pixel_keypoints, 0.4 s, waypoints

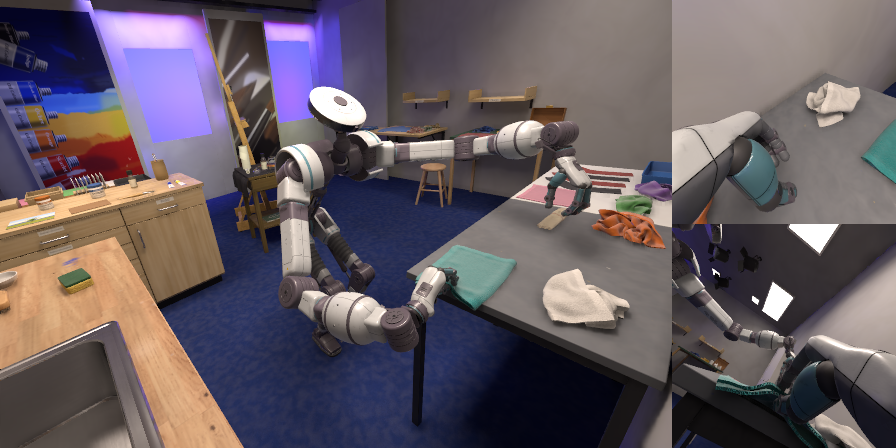R 339 178 937, 72 11 68, 26 -96 -12, 1, tips 23 43 154, 32 65 155, 5 63 155. L 765 -57 1056, -16 87 46, -48 -48 73, 37, tips 21 -29 153, 30 -86 154, 6 -87 154. Base. Camera 1407, -8 -91 -41

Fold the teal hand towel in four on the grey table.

R595555492611570493613565495t502533487i497481491m501488494 L738424500713469497726478504t500500500i500500500m500500500 B500500500
